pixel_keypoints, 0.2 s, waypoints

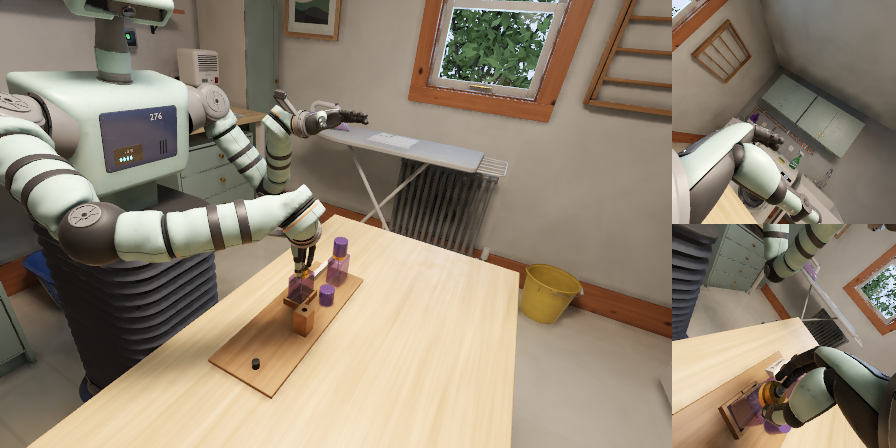R -71 91 721, -10 88 46, 23 -43 87, 31, tips 13 17 105, 20 61 105, 5 61 106. L 18 -222 737, 42 39 -82, -90 29 -32, 81, tips 13 10 103, 18 -89 104, 3 -89 105. Camera 518, 10 -88 -46

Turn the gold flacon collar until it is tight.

R469487501467573497465550504t500500500i500500500m500499500 L486336500
